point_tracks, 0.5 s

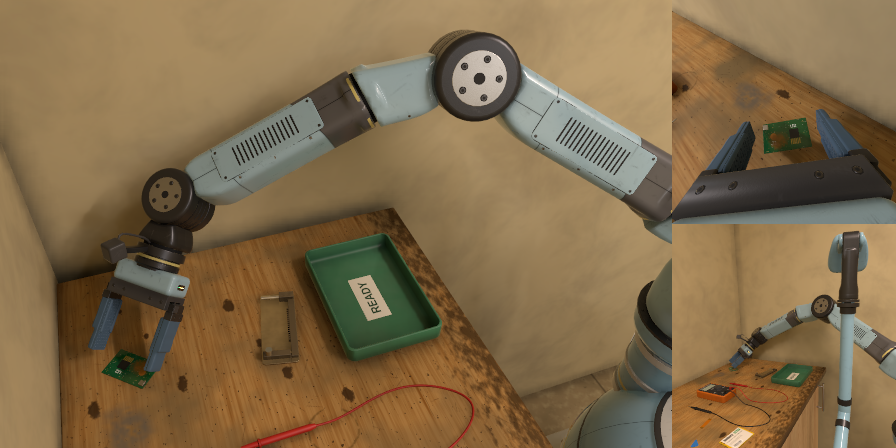R -293 178 881, -31 95 -11, -92 -26 29, 84. Camera 1652, 1 -75 -66
0: (154.2, 268.6, 0.894)
1: (156.3, 362.7, 0.866)
2: (95.2, 338.7, 0.896)

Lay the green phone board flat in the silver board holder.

0: (155.7, 279.9, 0.904)
1: (148.9, 369.8, 0.880)
2: (105.7, 352.5, 0.902)
